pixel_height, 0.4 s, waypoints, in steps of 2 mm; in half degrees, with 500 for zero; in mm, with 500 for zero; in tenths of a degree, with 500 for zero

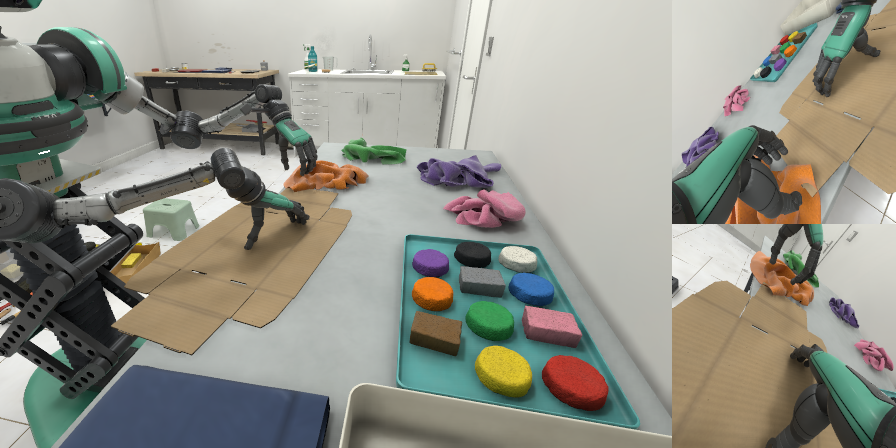R -149 406 703, 1 100 -1, 59 0 81, 96, tips 16 -27 114, 21 123 113, 4 127 111, -13 125 109, -29 119 90. L -121 334 970, -1 100 1, -78 -1 63, 54, tips 15 -12 124, 21 -81 125, 4 -81 125, -13 -81 122, -27 -84 109. Base. Camera 1228, 0 47 88, 100 0 0

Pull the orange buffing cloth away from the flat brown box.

R271243402501500501500t499503502i500497502m500496503r500500500l500501499 L295169445500507500493t500494500i500505500m500505500r500505500l500506500 B500500500
